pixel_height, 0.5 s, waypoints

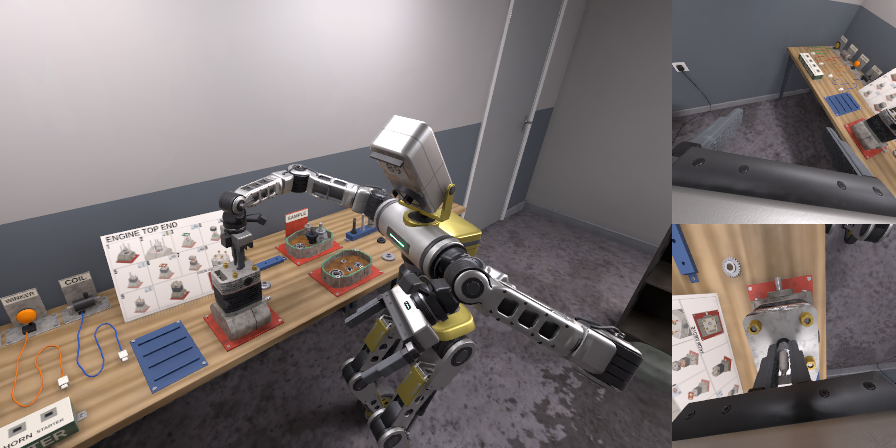R -283 653 942, 0 100 0, 70 0 -71, 15. L 61 472 442, -80 58 -15, -19 -1 98, 110. Base. Camera 893, 2 47 88, 100 -4 0

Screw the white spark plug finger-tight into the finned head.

R238262240500607500485 L360345421 B500500500
